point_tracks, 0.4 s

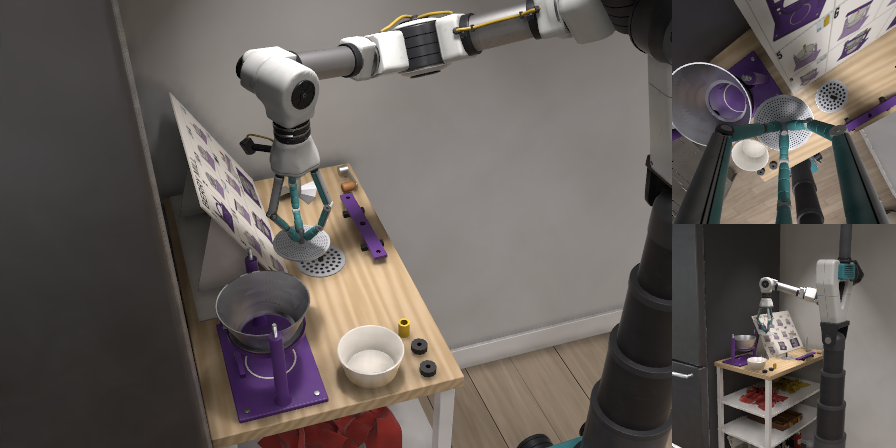R -61 16 1460, 4 78 62, 74 -44 51, 8, tips 0 -10 198, 9 5 199, -9 5 199. Base. Camera 1109, -4 -78 -62
0: (295.1, 176.4, 1.385)
1: (294.1, 235.8, 1.453)
2: (306.0, 228.7, 1.467)
3: (0.000, -0.010, 0.198)
4: (0.009, 0.005, 0.199)
5: (-0.009, 0.005, 0.199)
base: (0.000, 0.000, 0.000)

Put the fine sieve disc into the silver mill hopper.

0: (262.7, 207.0, 1.302)
1: (265.2, 267.7, 1.371)
2: (274.3, 261.8, 1.382)
3: (0.000, -0.004, 0.196)
4: (0.001, 0.000, 0.195)
5: (0.001, -0.001, 0.195)
